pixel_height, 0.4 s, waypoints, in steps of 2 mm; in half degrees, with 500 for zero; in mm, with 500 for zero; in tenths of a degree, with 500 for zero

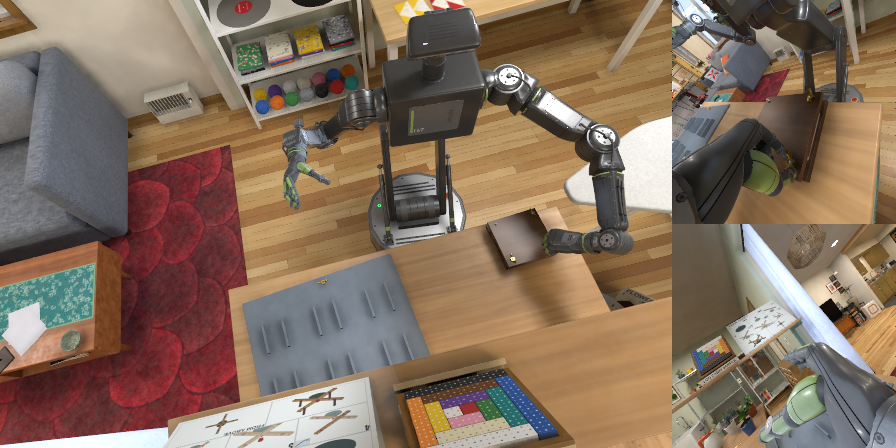R -209 1016 559, 68 8 -73, -68 -32 -66, 96, tips 15 -12 123, 21 106 124, 4 106 125, -13 107 122, -28 104 102. L 533 1315 459, 0 100 -1, 87 0 -49, 5, tips 16 -32 124, 15 -61 125, 6 -43 71, -10 -40 63, -22 -40 57. Base. Camera 2226, -12 91 40, 99 14 0

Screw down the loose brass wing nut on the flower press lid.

R311189606500500500500 L554243464500406500504t500501500i499496500m500500500r500500500l500500500 B500500500
